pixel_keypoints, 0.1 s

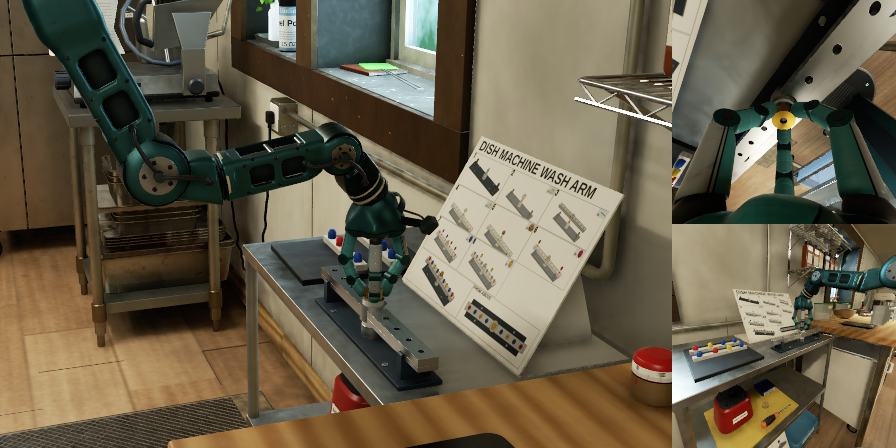R 59 102 1491, -1 96 29, -88 14 -46, 21, tips 0 -18 152, 16 9 152, -17 10 152. Base. Camera 621, 1 -96 -29

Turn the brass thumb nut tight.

R538485500547591500526598501t500499500i501500500m499500500 B500500500
